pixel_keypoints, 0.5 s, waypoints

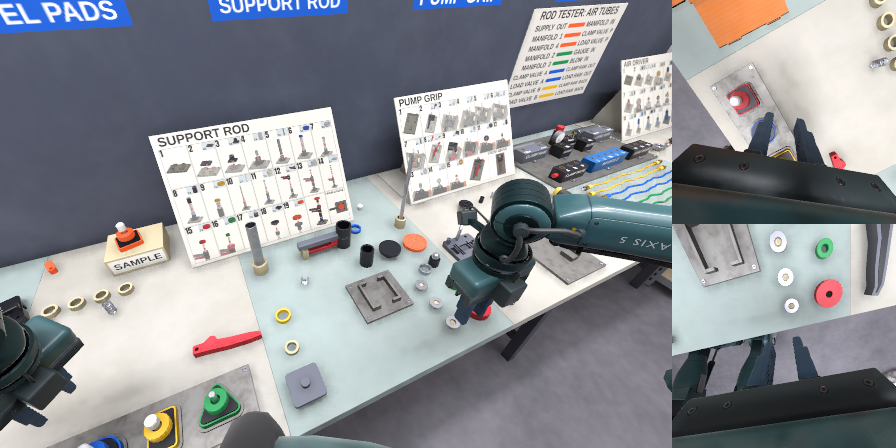R 220 143 497, 0 76 65, 91 -27 31, 26. L -370 229 393, -23 69 68, 29 -62 73, 30. Base. Camera 540, 0 -76 -65

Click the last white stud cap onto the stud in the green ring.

R656554501622636501643622501 L167711501233733501196793501 B496451498
